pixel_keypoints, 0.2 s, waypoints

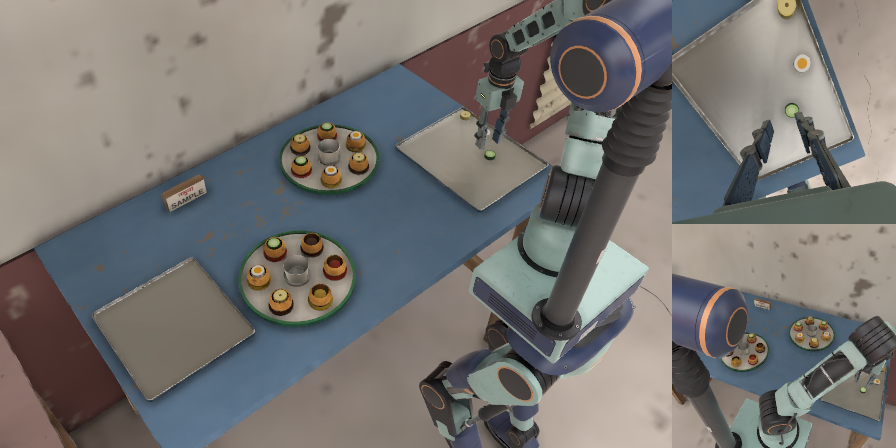R 401 -225 1717, 1 67 75, 90 -34 28, 40. Base. Camera 1217, -1 -67 -75

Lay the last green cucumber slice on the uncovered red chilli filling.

R663319510646379510665368509 B500500500
